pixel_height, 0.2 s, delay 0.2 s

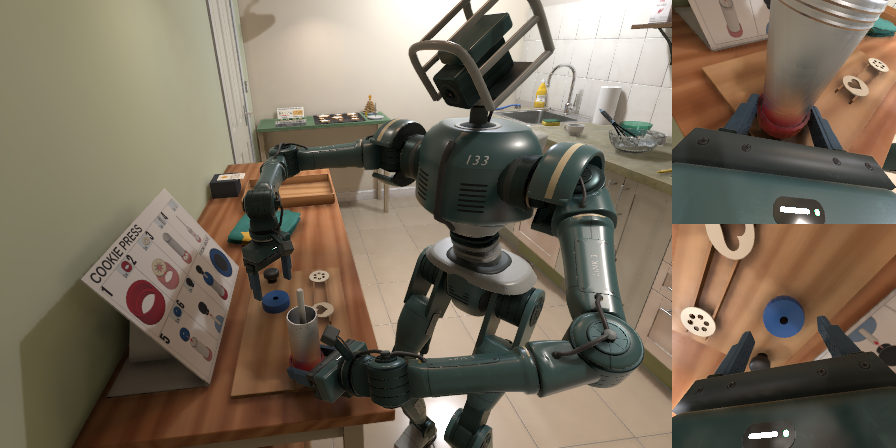R -176 512 735, 0 100 0, -59 0 -81, 88. L -81 552 530, -67 42 61, 68 1 73, 67. Base. Camera 582, -2 44 90, 100 5 0

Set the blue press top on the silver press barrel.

R273286062499500501500 L308360030500500500490 B500500500
